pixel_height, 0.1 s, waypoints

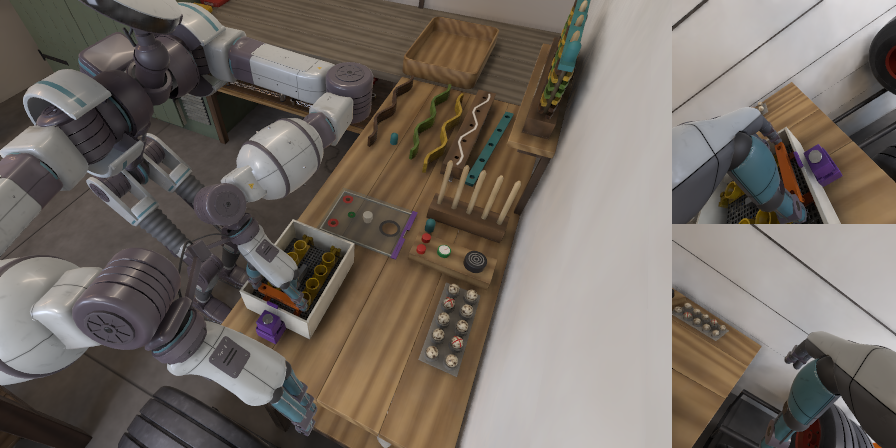R -116 597 171, -1 100 0, 90 1 -44, 119, tips 21 -14 152, 30 130 154, 6 130 155. L -140 784 431, 1 100 -1, -89 1 46, 71, tips 22 5 153, 21 -119 155, 9 -56 79. Base. Camera 880, -1 78 63, 100 2 0

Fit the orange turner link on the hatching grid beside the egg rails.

R263389284500500499500t500500500i500500500m500500500 L280296081500500500485t500491502i500511502m500500500 B500500500
